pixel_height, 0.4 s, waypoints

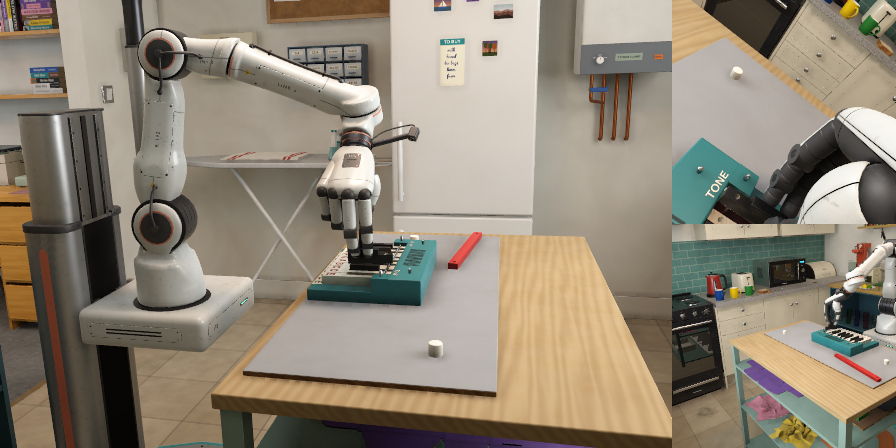R 40 325 1213, 1 100 1, -23 1 -97, 7, tips 21 53 177, 34 80 178, 9 81 178, -15 61 79, -31 60 72. Base. Camera 434, -1 22 97, 100 3 0

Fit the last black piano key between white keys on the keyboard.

R360249102499503502493t501510497i499494498m499495498r500500500l501500501 B500500500
